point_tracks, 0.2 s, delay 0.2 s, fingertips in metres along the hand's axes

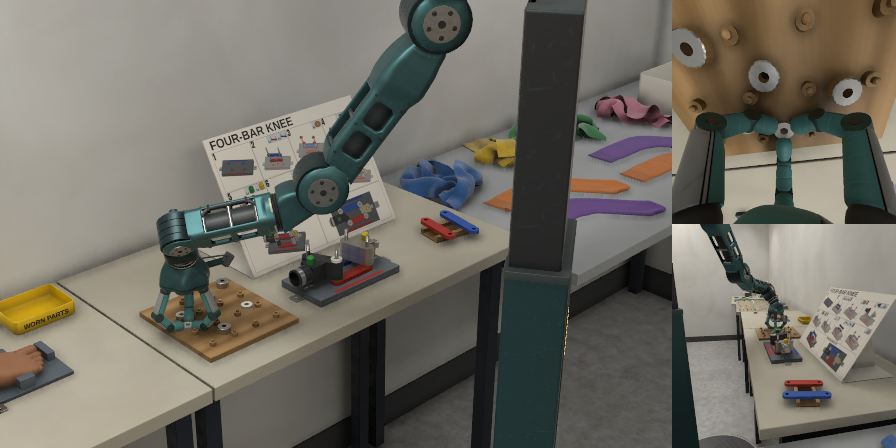R -277 196 2045, 1 90 43, 6 42 -90, 17, tips 0 -17 136, 15 9 136, -15 9 136. Base. Camera 1052, -1 -91 -42
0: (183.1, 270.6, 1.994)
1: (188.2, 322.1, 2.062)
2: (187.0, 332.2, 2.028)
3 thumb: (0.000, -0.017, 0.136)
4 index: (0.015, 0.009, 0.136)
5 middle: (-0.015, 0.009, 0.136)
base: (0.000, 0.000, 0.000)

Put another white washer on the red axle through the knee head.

0: (182.9, 266.1, 1.990)
1: (187.8, 319.8, 2.051)
2: (187.1, 325.9, 2.031)
3 thumb: (0.000, -0.015, 0.135)
4 index: (0.011, 0.007, 0.134)
5 middle: (-0.011, 0.007, 0.134)
